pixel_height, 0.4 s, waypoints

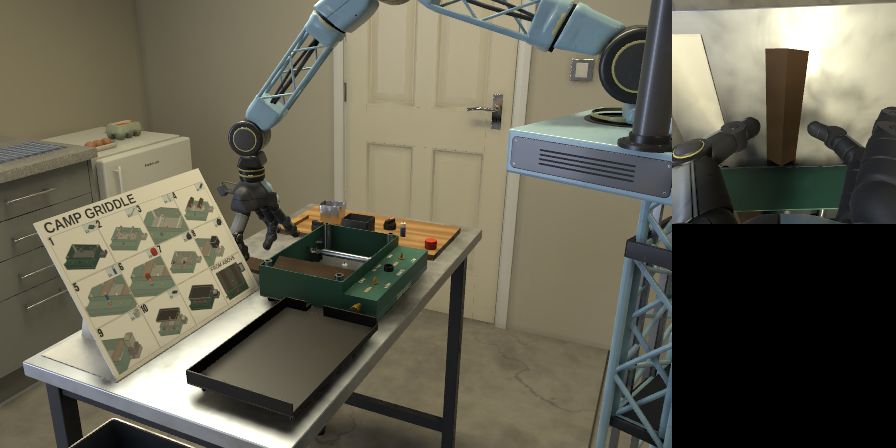R -196 563 1433, 0 100 0, 53 0 85, 62, tips 0 -44 169, 30 123 159, 0 42 171, -30 122 159. Base. Camera 611, 0 33 94, 100 1 0

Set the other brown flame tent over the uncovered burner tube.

R256260019500500500501t500500500i500502498m500500499r500503497
